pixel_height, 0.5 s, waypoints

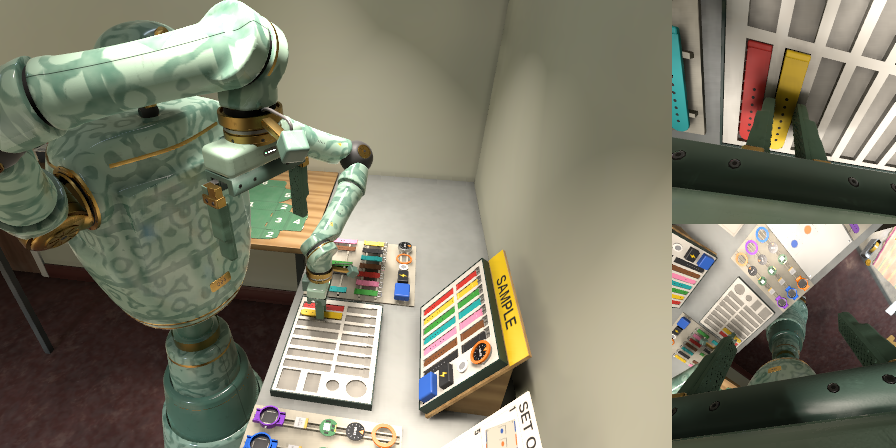R -89 302 458, 3 100 -2, -64 0 -77, 110. L -46 848 867, 0 100 0, -17 0 -99, 21. Base. Camera 885, 0 55 84, 100 1 0

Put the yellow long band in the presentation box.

R266225583 L320311033500500500490 B500500500
